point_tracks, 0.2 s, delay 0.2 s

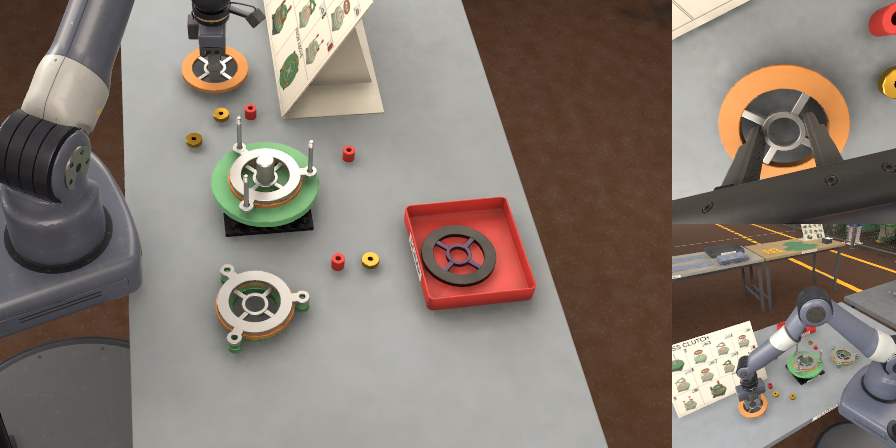R -229 -300 2120, -4 64 77, 5 77 -64, 42. Base. Camera 2277, 5 -64 -77
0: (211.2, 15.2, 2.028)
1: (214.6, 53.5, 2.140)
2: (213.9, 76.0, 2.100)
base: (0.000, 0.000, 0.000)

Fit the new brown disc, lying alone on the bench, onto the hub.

0: (210.9, 9.0, 2.017)
1: (214.3, 49.6, 2.126)
2: (213.7, 68.6, 2.093)
